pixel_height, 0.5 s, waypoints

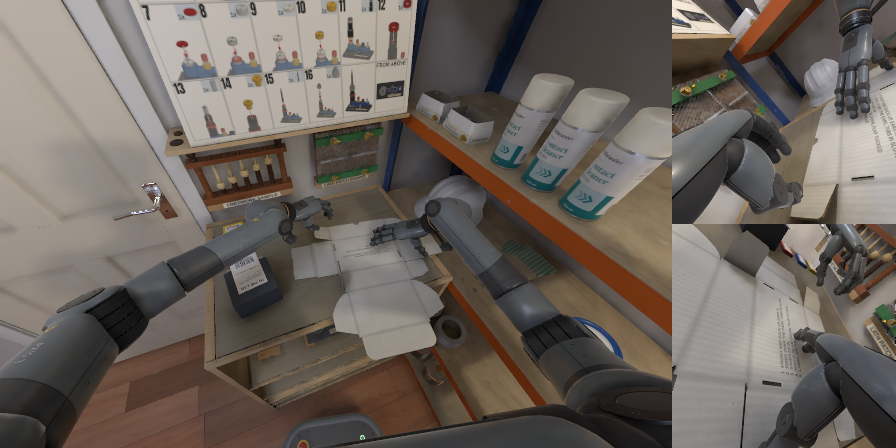R 216 641 487, 3 100 6, -96 1 28, 96, tips 18 -31 113, 33 140 100, 6 141 112, -21 141 101. L -47 570 547, 31 91 28, -68 42 -61, 36, tips 18 -22 124, 26 -75 124, 6 -75 124, -13 -40 67. Base. Head -7 47. Camera 654, 0 73 68, 100 0 0

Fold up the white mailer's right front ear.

R400251001498500500500t502500501i500500500m500493505r500500500 L314230041500500500503t499503500i500500500m500500500r500501499 B500500500
